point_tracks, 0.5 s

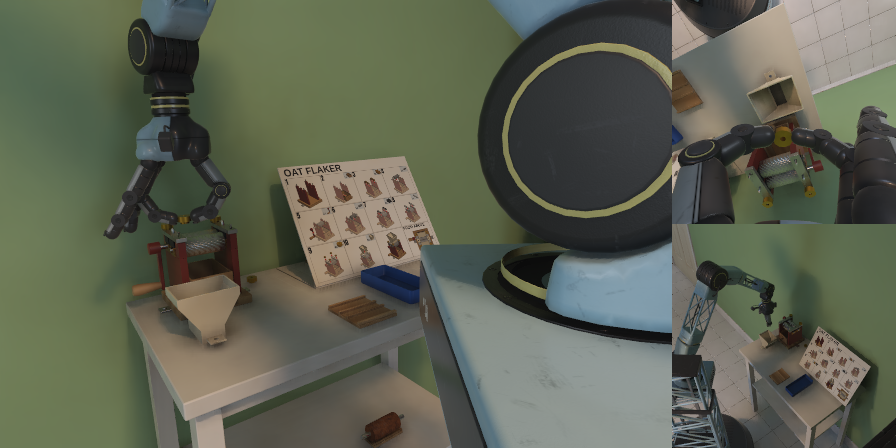R -260 -4 743, 4 98 22, -98 7 -16, 19, tips 0 -24 157, 30 106 171, 0 19 160, -30 95 176. Base. Camera 1155, -4 -98 -22
0: (174.6, 149.6, 0.717)
1: (194.7, 219.8, 0.746)
2: (171.0, 221.5, 0.740)
3: (0.000, -0.024, 0.157)
4: (0.030, 0.106, 0.171)
5: (0.000, 0.019, 0.160)
6: (-0.030, 0.095, 0.176)
base: (0.000, 0.000, 0.000)

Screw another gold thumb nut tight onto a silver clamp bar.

0: (168.7, 147.8, 0.760)
1: (183.0, 213.8, 0.795)
2: (170.3, 216.0, 0.779)
3: (0.000, -0.018, 0.155)
4: (0.030, 0.108, 0.170)
5: (0.000, 0.011, 0.156)
